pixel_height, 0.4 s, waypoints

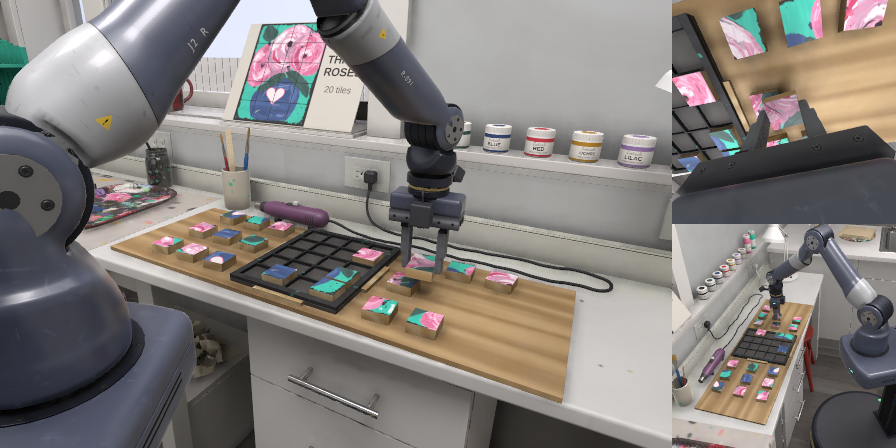R 148 314 657, 1 100 0, 91 0 -43, 44. Base. Camera 381, 0 35 94, 100 -1 0

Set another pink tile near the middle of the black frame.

R339242068501507500490 B500500500
